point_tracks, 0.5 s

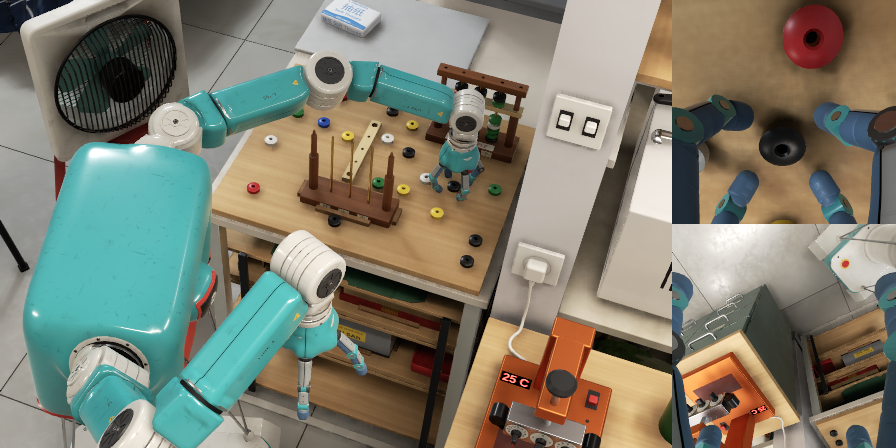R -38 190 1353, -2 65 76, 6 -76 65, 126, tips 0 -73 123, 72 0 123, 0 72 123, -72 0 123. L 253 -84 2149, -3 65 76, 96 -20 21, 52, tips 0 33 123, 33 0 123, 0 -33 123, -33 0 123. Base. Camera 2349, 3 -65 -76
0: (306.8, 312.0, 1.262)
1: (302.1, 411.4, 1.305)
2: (310.6, 319.5, 1.401)
3: (0.000, -0.073, 0.123)
4: (0.072, 0.000, 0.123)
5: (0.000, 0.072, 0.123)
6: (-0.072, 0.000, 0.123)
10: (460.3, 144.1, 2.057)
11: (468.8, 180.4, 2.156)
12: (437.5, 186.8, 2.141)
13: (0.000, 0.033, 0.123)
14: (0.033, 0.000, 0.123)
15: (0.000, -0.033, 0.123)
16: (-0.033, 0.000, 0.123)
base: (0.000, 0.000, 0.000)

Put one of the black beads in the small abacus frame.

0: (306.7, 312.0, 1.262)
1: (302.0, 411.4, 1.305)
2: (310.5, 319.5, 1.401)
10: (459.9, 146.5, 2.062)
11: (468.4, 182.6, 2.161)
12: (437.2, 189.0, 2.146)
